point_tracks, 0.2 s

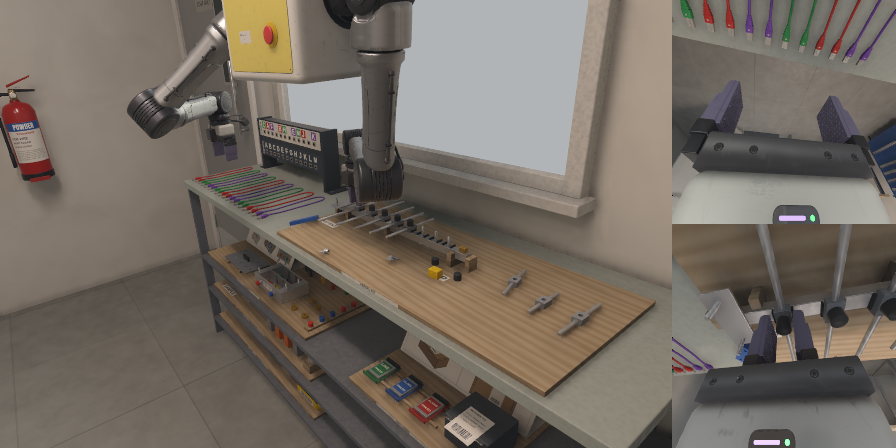R 69 -75 1348, 6 92 38, 58 28 -76, 24. L -381 -240 1548, 6 92 38, 60 27 -75, 94. Base. Camera 1337, -6 -92 -38
0: (356.1, 159.0, 1.302)
1: (353.5, 196.4, 1.364)
2: (362.5, 199.9, 1.331)
10: (218.6, 118.0, 1.502)
11: (231.4, 155.8, 1.506)
12: (217.5, 150.7, 1.591)
base: (0.000, 0.000, 0.000)

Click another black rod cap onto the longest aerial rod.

0: (356.0, 155.9, 1.298)
1: (353.3, 193.6, 1.361)
2: (362.4, 197.0, 1.328)
